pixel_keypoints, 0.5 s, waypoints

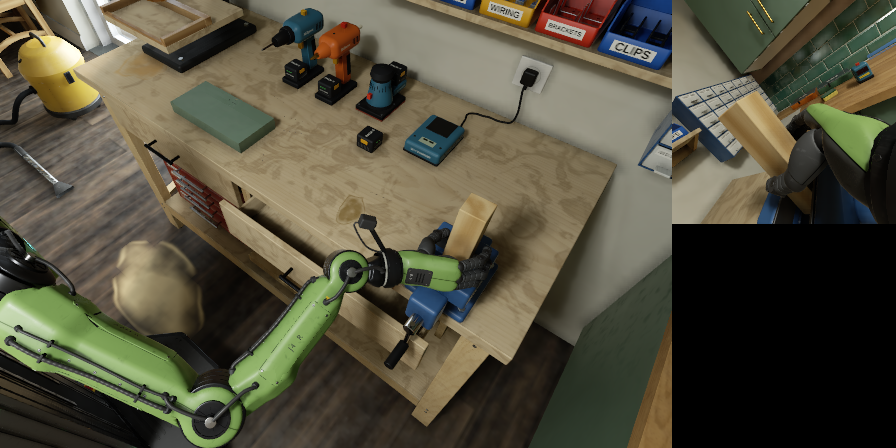R 226 36 706, 69 -38 62, 72 44 -53, 62, tips 15 6 124, 21 85 126, 4 82 126, -12 83 122. Camera 1651, -1 -60 -80

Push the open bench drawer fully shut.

R583578480601519487646554476t500499500i500503500m500506500r500506500
